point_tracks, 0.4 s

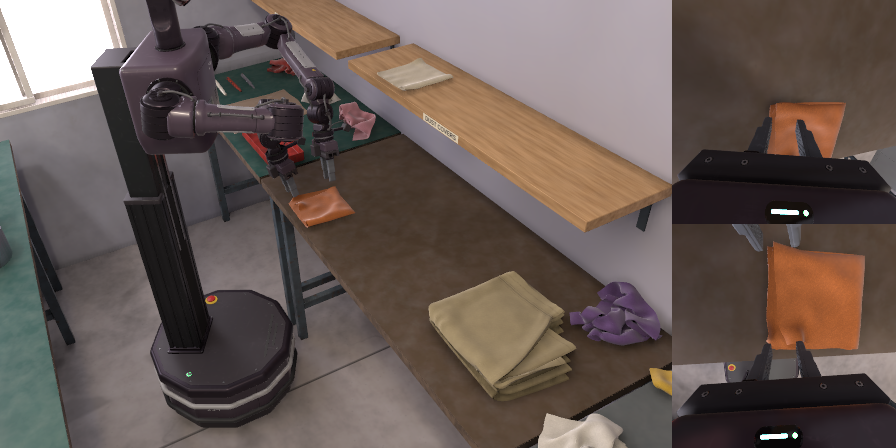R -141 -108 2045, 29 77 57, 50 38 -78, 34. L -21 -157 2097, 14 93 33, 40 25 -88, 34. Base. Camera 1176, -7 -80 -59
0: (278.2, 158.2, 1.977)
1: (287.1, 186.5, 2.066)
2: (294.6, 192.2, 2.024)
10: (323.2, 139.3, 2.057)
11: (331.8, 176.6, 2.073)
12: (325.4, 173.5, 2.120)
base: (0.000, 0.000, 0.000)

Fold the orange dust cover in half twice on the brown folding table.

0: (283.0, 160.1, 1.946)
1: (289.1, 184.8, 2.050)
2: (299.4, 194.6, 2.000)
10: (329.8, 138.8, 2.022)
11: (337.0, 177.8, 2.049)
12: (326.5, 168.8, 2.113)
